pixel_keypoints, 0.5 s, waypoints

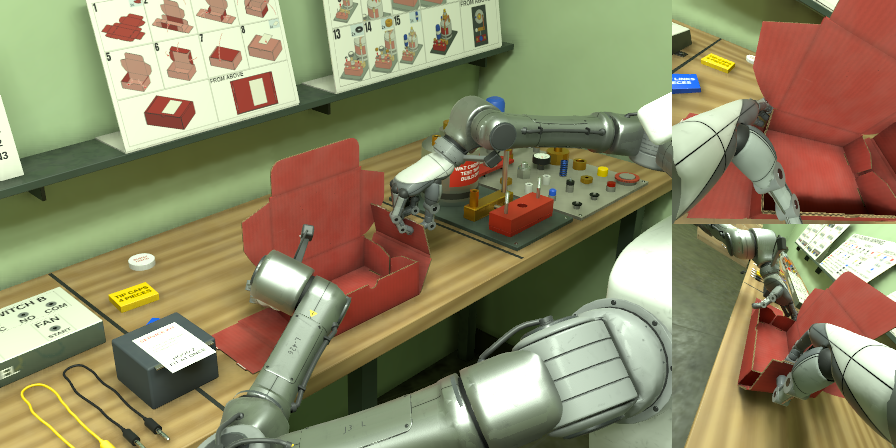R 139 15 1511, -7 91 40, -94 7 -33, 0, tips 18 40 122, 20 58 122, 7 48 68, -11 47 60. L -46 116 1430, 58 26 77, 79 4 -61, 104, tips 6 36 117, 25 -134 118, 6 -137 117, -11 -133 118. Base. Camera 1573, -2 -90 -43

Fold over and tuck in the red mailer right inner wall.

R558431484567519488557523489t501511496i501494496m500500500r500499500 L430583503501611504446598503t499487508i499504503m500503502r500501501 B500500500
